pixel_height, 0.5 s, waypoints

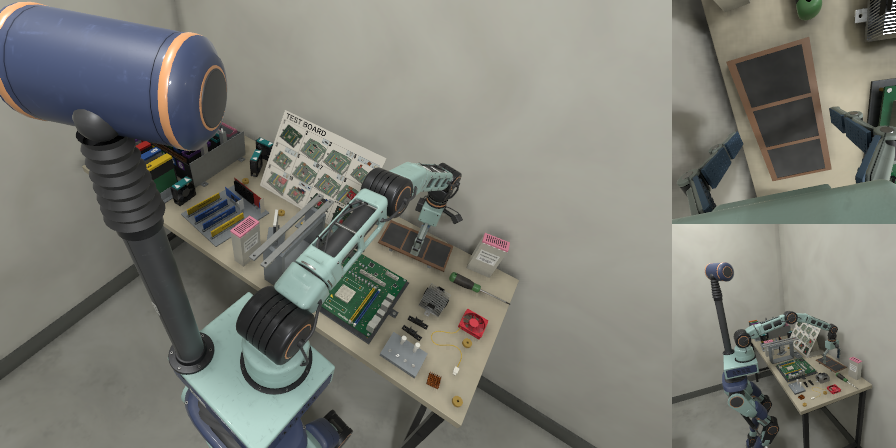R 395 965 850, 0 100 0, -44 0 -90, 138. Base. Camera 1009, 8 73 68, 99 -11 0

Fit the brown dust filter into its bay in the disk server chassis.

R414244015500501500500
